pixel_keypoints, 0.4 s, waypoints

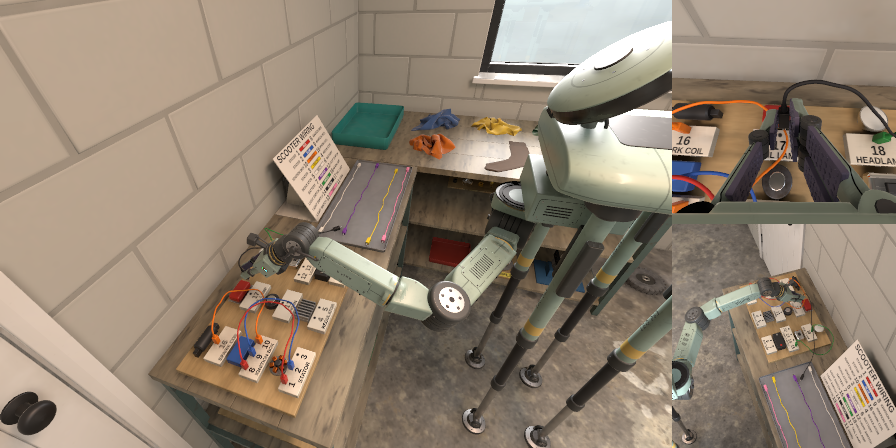R -251 136 914, -68 39 61, 29 -62 72, 12. Base. Camera 812, -5 -76 -64

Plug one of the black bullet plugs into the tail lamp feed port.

R435574486408597489413586482 B500500501
